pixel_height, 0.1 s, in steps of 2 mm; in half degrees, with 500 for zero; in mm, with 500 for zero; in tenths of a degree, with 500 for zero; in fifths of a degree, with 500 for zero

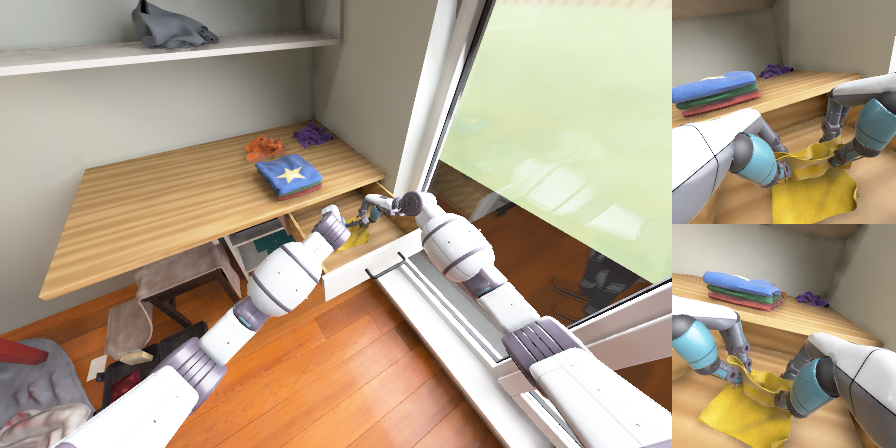R 102 634 628, -42 91 0, -40 -19 90, 0, tips 23 45 154, 30 63 155, 6 58 153. L 16 633 590, 26 91 31, 41 19 -89, 0, tips 21 -54 153, 30 -70 156, 4 -63 155. Base. Head 0 46. Camera 1351, 0 72 69, 100 0 0

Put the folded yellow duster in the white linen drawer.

R361224352494500498500t502531487i499479491m501493496 L339231352494500498500t504472487i499525489m503512494 B500500500 E500500
